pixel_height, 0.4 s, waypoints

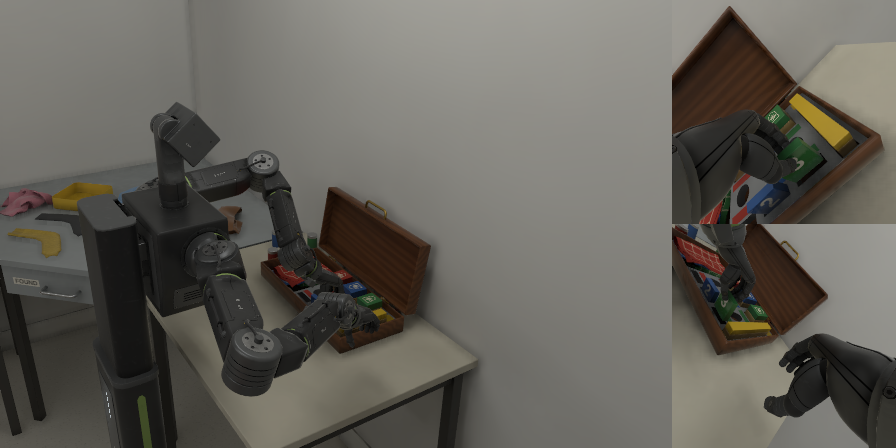R 68 901 1290, 11 98 18, 52 -21 83, 43, tips 12 12 104, 18 67 105, 3 68 105, -11 68 102, -24 69 92. L 5 952 1513, 5 100 2, -89 5 -46, 9, tips 12 -30 103, 17 -51 105, 4 -51 105, -11 -51 103, -23 -49 92. Base. Camera 1048, 1 42 91, 100 -2 0

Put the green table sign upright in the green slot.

R357334147500500500499t500500500i500500500m500500500r500500500 L331304091500500500491t500487495i499509497m500505498r500502499l500500500 B500500500
